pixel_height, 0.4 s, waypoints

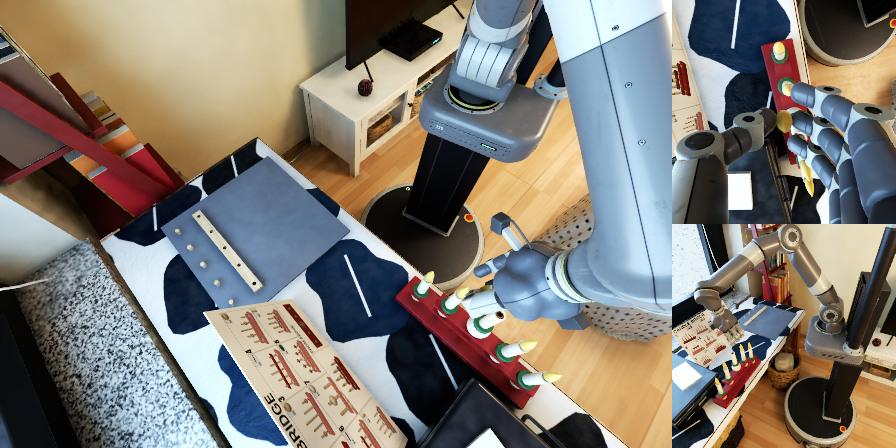R 236 525 163, -12 97 21, 88 0 48, 14, tips 0 -19 176, 30 15 178, 0 18 179, -30 16 178. Base. Camera 831, -4 87 50, 100 4 0

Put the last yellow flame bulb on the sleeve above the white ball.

R520304302500464499486t500502499i500500500m500497499r500500500 B500500500
